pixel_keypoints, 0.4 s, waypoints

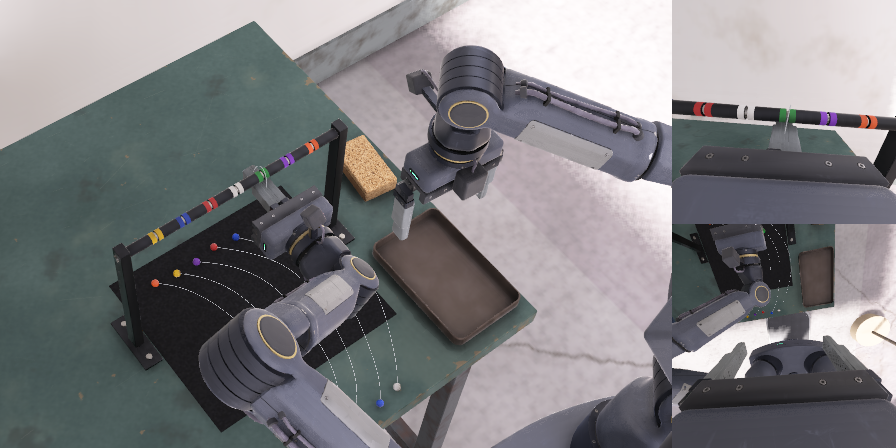R 129 -20 1375, -6 56 83, 83 -43 35, 110. L -122 -69 1634, -61 -70 36, 78 -48 39, 0. Camera 1549, 7 -56 -83

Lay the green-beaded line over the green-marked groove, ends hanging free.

R618384500560508500644441500 L468512501424421501413431501
